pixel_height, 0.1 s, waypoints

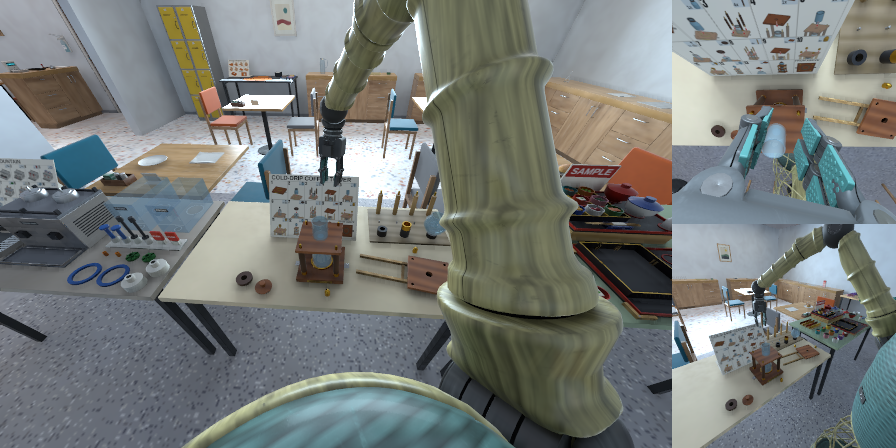R -18 411 730, -5 99 -11, 93 1 -37, 40. Base. Head -27 41. Camera 771, 0 65 76, 100 0 0

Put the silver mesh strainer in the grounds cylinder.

R335164382492520504500 B500500500 E502500
